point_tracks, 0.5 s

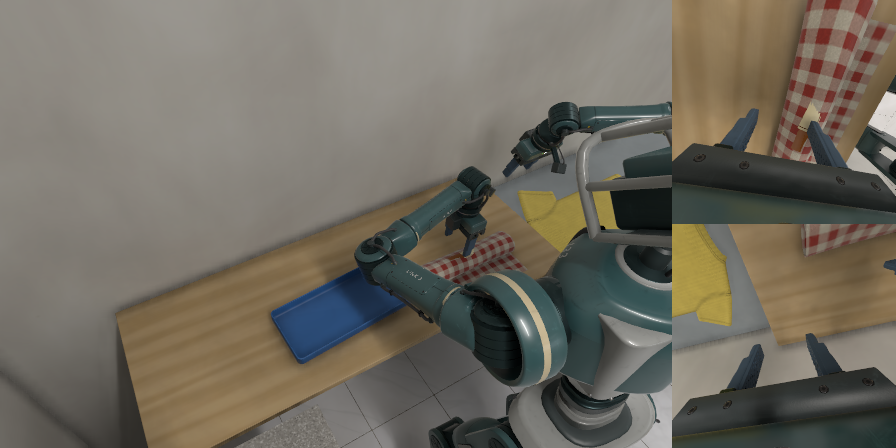R 484 -149 1247, -15 42 89, -89 34 -31, 60. L 322 46 1234, 2 68 74, 44 66 -62, 69. Base. Camera 998, -1 -68 -73
0: (541.3, 140.9, 1.140)
1: (528.0, 162.6, 1.259)
2: (505.1, 171.5, 1.234)
10: (465.4, 208.6, 1.145)
11: (467.2, 252.1, 1.206)
12: (447.1, 229.1, 1.261)
base: (0.000, 0.000, 0.000)

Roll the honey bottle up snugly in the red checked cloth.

0: (541.1, 140.9, 1.140)
1: (527.9, 162.6, 1.260)
2: (504.9, 171.6, 1.235)
10: (462.8, 201.2, 1.145)
11: (464.6, 245.3, 1.205)
12: (444.6, 222.5, 1.261)
